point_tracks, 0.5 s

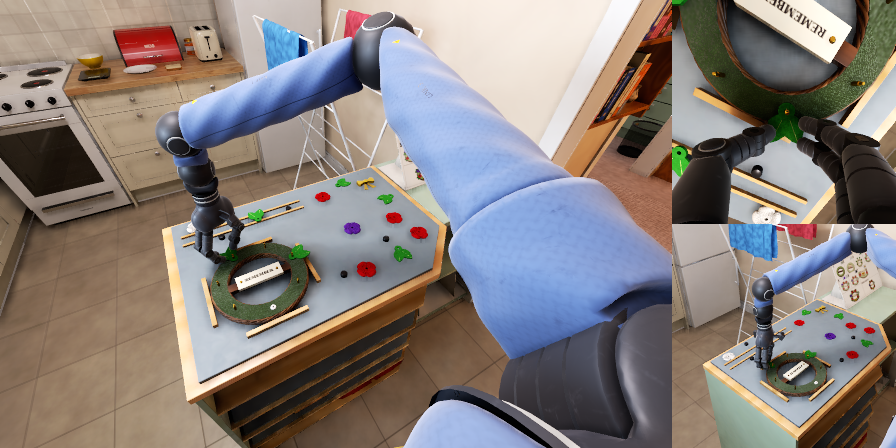R -318 72 843, 0 74 67, -59 54 -60, 28, tips 0 -23 177, 15 28 178, -15 29 178. Base. Camera 682, 0 -73 -68
0: (213.5, 216.4, 0.762)
1: (231.9, 242.9, 0.857)
2: (218.3, 252.8, 0.828)
3: (0.000, -0.023, 0.177)
4: (0.015, 0.028, 0.178)
5: (-0.015, 0.029, 0.178)
base: (0.000, 0.000, 0.000)

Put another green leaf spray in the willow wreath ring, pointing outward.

0: (212.8, 215.0, 0.758)
1: (234.9, 239.2, 0.861)
2: (213.8, 254.6, 0.816)
3: (0.000, -0.040, 0.177)
4: (0.015, 0.038, 0.178)
5: (-0.015, 0.038, 0.178)
